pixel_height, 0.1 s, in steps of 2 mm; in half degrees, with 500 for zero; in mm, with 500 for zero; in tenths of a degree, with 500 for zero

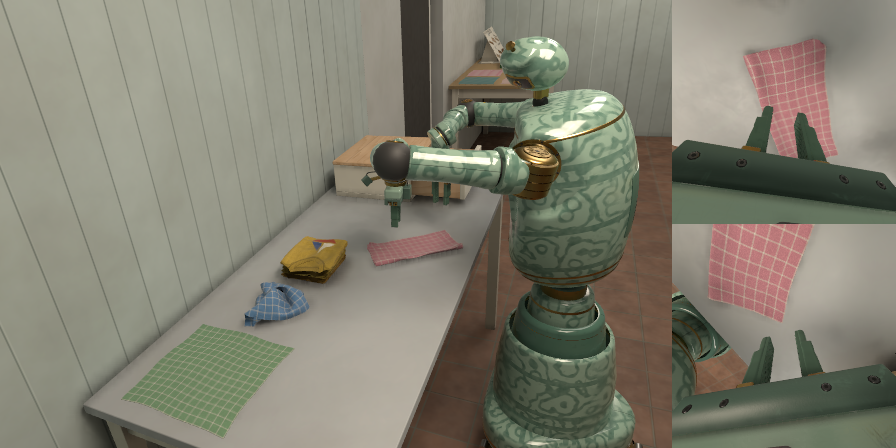R 278 666 1498, -2 100 -3, -73 1 68, 29. L 118 661 1364, -3 100 1, 27 0 96, 29. Base. Camera 1558, -4 43 90, 100 9 0

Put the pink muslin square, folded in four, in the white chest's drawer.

R440199446499491501500 L399220449500510500500 B500500500
